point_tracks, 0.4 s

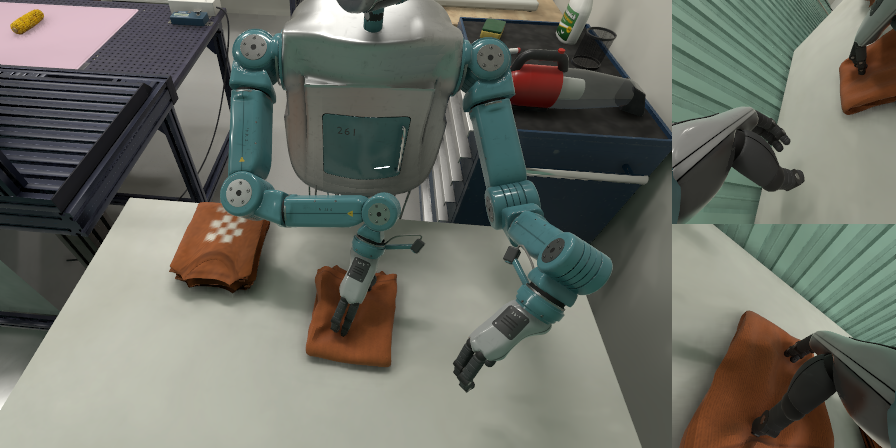R 41 176 804, -3 65 76, -51 65 -57, 96, tips 15 -10 123, 21 106 124, 4 106 125. L 229 233 615, -2 79 62, 84 -31 43, 42, tips 15 -18 125, 22 -76 125, 4 -75 125. Base. Camera 751, 1 -64 -77
0: (358.7, 275.6, 0.713)
1: (367.2, 286.0, 0.837)
2: (340.6, 328.5, 0.771)
3: (0.015, -0.010, 0.123)
4: (0.021, 0.106, 0.124)
5: (0.004, 0.106, 0.125)
10: (498.4, 320.7, 0.541)
11: (490.0, 358.6, 0.629)
12: (463.6, 377.0, 0.602)
13: (0.015, -0.018, 0.125)
14: (0.022, -0.076, 0.125)
15: (0.004, -0.075, 0.125)
base: (0.000, 0.000, 0.000)

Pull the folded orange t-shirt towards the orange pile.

0: (358.2, 276.3, 0.714)
1: (367.0, 286.2, 0.839)
2: (340.5, 328.6, 0.774)
3: (0.015, -0.007, 0.124)
4: (0.021, 0.106, 0.125)
5: (0.003, 0.103, 0.126)
10: (498.2, 320.9, 0.541)
11: (489.8, 358.8, 0.629)
12: (463.4, 377.2, 0.602)
13: (0.015, -0.018, 0.124)
base: (-0.024, -0.010, 0.000)
